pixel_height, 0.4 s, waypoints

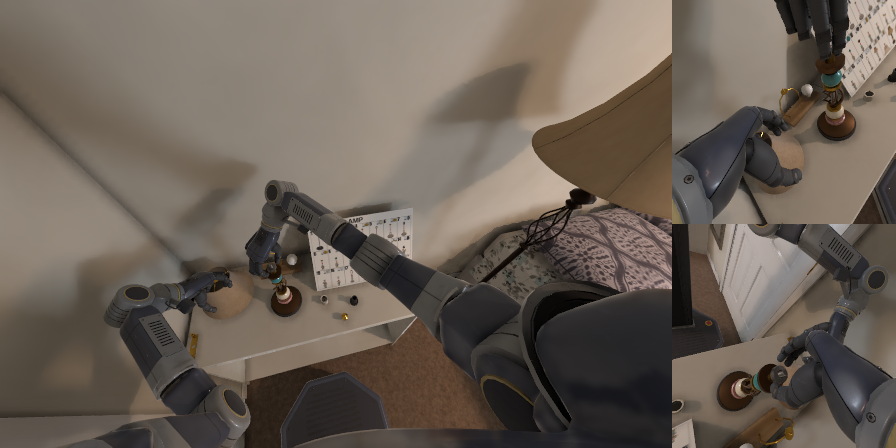R -198 607 335, 0 100 -1, -62 0 -79, 35, tips 15 22 124, 24 72 125, 7 72 126, -10 40 66, -21 39 60. L -358 678 270, 21 98 -4, -21 0 -98, 64, tips 15 -7 125, 24 -87 126, 6 -86 125, -10 -40 66, -21 -39 60. Base. Camera 901, 0 77 64, 100 0 0

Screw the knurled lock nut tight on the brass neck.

R270265294500500500485t500506500i500491500m500490500r500500500l500500500 L219295223t500500500i500500500m500500500r500500500l500500500 B500500500
